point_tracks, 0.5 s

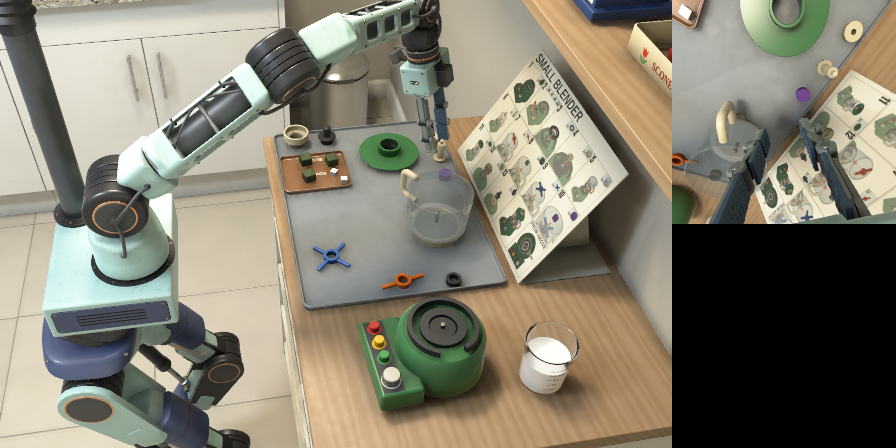R 209 -182 1523, 22 77 60, 55 -60 58, 43. Base. Camera 1080, 0 -72 -70
0: (427.5, 84.4, 1.452)
1: (428.4, 143.7, 1.505)
2: (442.6, 127.6, 1.542)
base: (0.000, 0.000, 0.000)

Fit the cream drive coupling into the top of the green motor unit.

0: (418.1, 74.9, 1.557)
1: (431.7, 127.0, 1.615)
2: (429.5, 109.9, 1.659)
